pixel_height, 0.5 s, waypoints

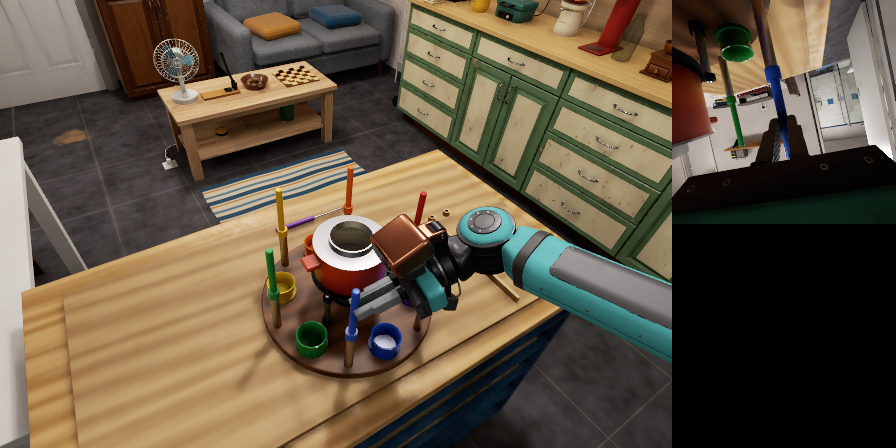R 54 525 377, -87 37 -31, 33 -1 -94, 12. Camera 726, 2 68 73, 100 -3 0

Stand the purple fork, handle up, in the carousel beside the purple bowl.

R359306201500500499517
